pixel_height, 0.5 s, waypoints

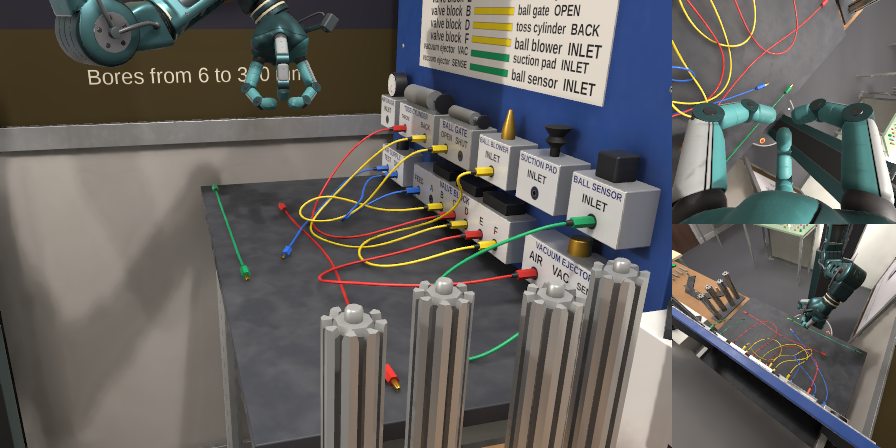R -82 145 960, 8 81 -58, -80 -29 -52, 21, tips 0 -19 136, 16 9 136, -17 10 137. Base. Camera 375, 0 34 94, 100 -1 0

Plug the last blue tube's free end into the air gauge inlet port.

R285184101500500500501t500500501i500501500m500500500 B500500500
